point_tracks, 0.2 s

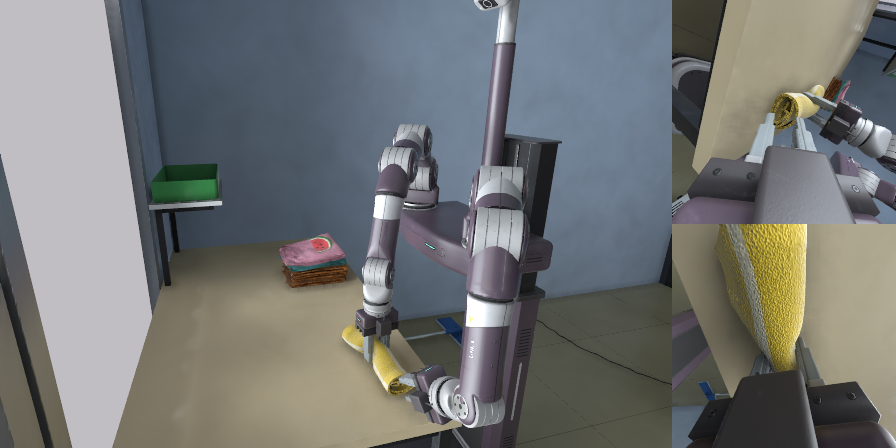R 100 326 1029, 0 95 30, -92 12 -37, 31. L 158 347 868, -33 25 91, -35 -93 12, 28. Base. Camera 639, 0 -95 -30
0: (376.2, 310.2, 0.993)
1: (383.8, 350.3, 1.038)
2: (365.8, 355.1, 1.020)
10: (441.5, 394.1, 0.759)
11: (405.2, 375.4, 0.871)
12: (413.7, 397.5, 0.865)
base: (0.000, 0.000, 0.000)

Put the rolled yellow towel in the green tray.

0: (376.5, 305.5, 0.990)
1: (383.8, 346.0, 1.035)
2: (366.3, 350.5, 1.017)
10: (443.3, 390.6, 0.752)
11: (406.2, 371.7, 0.865)
12: (415.5, 395.9, 0.858)
